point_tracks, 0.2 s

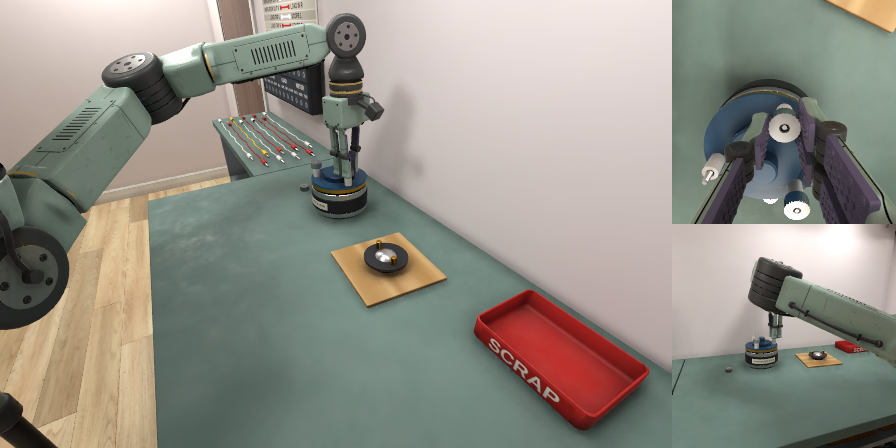R 26 -126 705, 4 84 54, -71 41 -58, 23. Base. Camera 403, -4 -84 -54
0: (345.6, 108.2, 0.640)
1: (353.7, 162.2, 0.717)
2: (340.2, 168.1, 0.692)
base: (0.000, 0.000, 0.000)

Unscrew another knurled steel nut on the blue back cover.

0: (345.4, 108.2, 0.640)
1: (349.0, 161.9, 0.720)
2: (344.5, 168.5, 0.690)
